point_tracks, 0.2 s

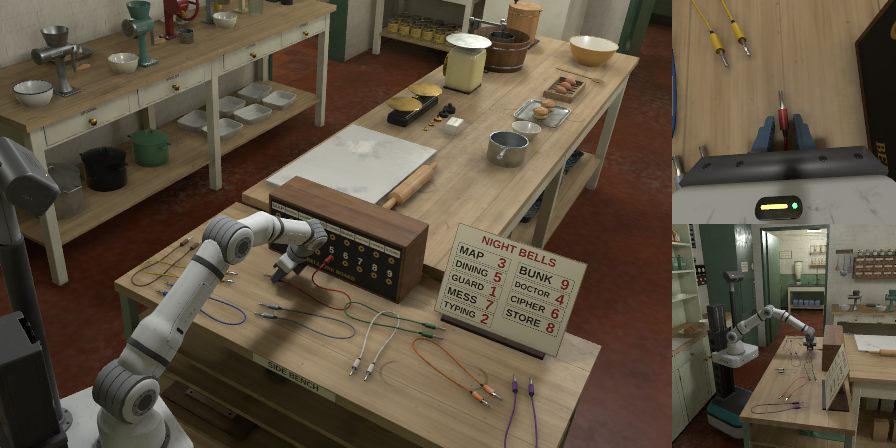R -175 158 2107, -49 57 66, 51 -43 75, 27. Base. Camera 1297, 6 -84 -54
0: (295.0, 253.5, 2.028)
1: (272.8, 278.8, 2.089)
2: (281.5, 271.3, 2.124)
base: (0.000, 0.000, 0.000)

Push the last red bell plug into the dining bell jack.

0: (294.6, 255.3, 2.031)
1: (272.4, 280.5, 2.093)
2: (281.2, 273.0, 2.127)
